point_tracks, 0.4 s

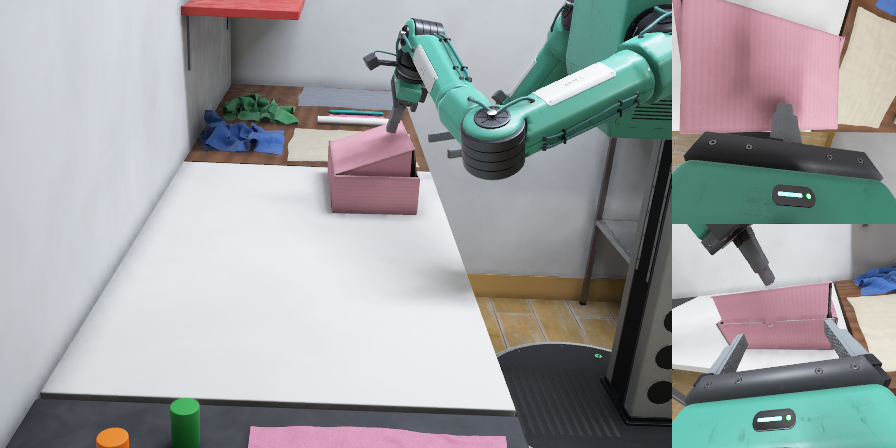R 240 -177 1706, -97 16 -20, -25 -39 89, 110. L 121 -210 1635, -25 76 60, 0 -62 78, 0. Base. Camera 570, 4 -93 -38
0: (491.7, 136.6, 1.730)
1: (453.2, 152.9, 1.648)
2: (431.6, 135.9, 1.764)
10: (408.4, 76.3, 1.563)
11: (390.9, 122.7, 1.643)
12: (391.4, 127.6, 1.628)
base: (0.000, 0.000, 0.000)

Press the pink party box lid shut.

0: (491.8, 136.6, 1.729)
1: (453.3, 152.9, 1.648)
2: (431.7, 135.8, 1.764)
10: (409.0, 77.8, 1.564)
11: (391.5, 124.1, 1.645)
12: (392.0, 129.1, 1.629)
